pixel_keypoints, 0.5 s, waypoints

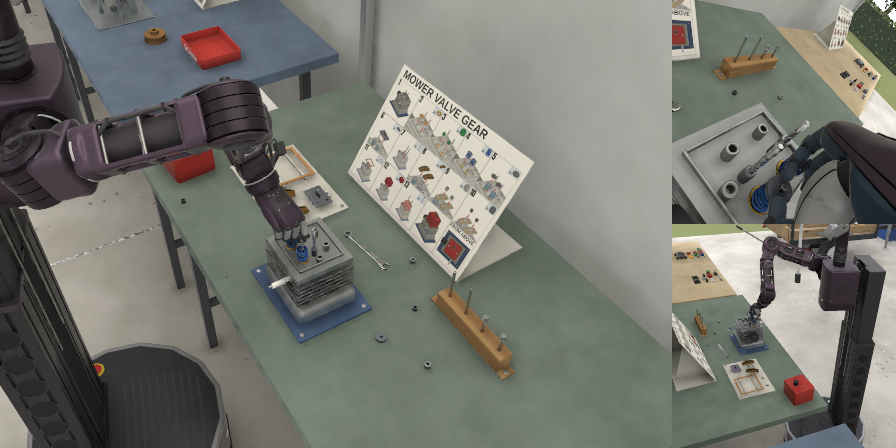R -88 23 1287, 0 66 76, 71 53 -46, 9, tips 14 24 90, 15 53 92, 5 38 53, -8 36 48, -19 35 43. Base. Camera 1080, 1 -71 -70

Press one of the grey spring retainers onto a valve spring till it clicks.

R451457504450515502457524505t503522488i504478487m500500500r500500499l500500499 B500500500
